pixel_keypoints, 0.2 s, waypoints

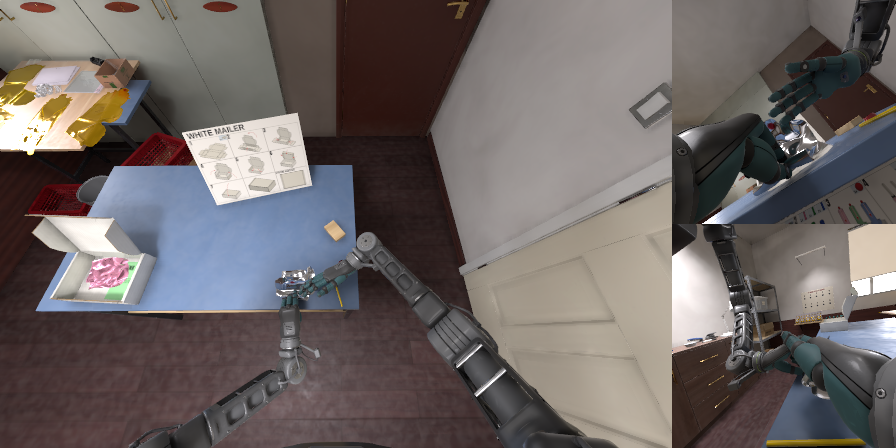R -16 252 749, -17 96 24, -95 -10 -30, 29, tips 56 104 75, 27 143 97, 5 153 102, -18 145 98. L -145 251 794, -10 -52 85, 6 85 52, 0, tips 13 -41 125, 17 -54 126, 6 -45 65, -10 -42 57. Base. Head 0 64. Camera 1621, 0 -44 -90

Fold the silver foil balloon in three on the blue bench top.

R493563504492612503481612507t500500500i500500499m500500501r500500500 L456649502459607502458601502t502490497i502512496m500500500r500501501 B500499500
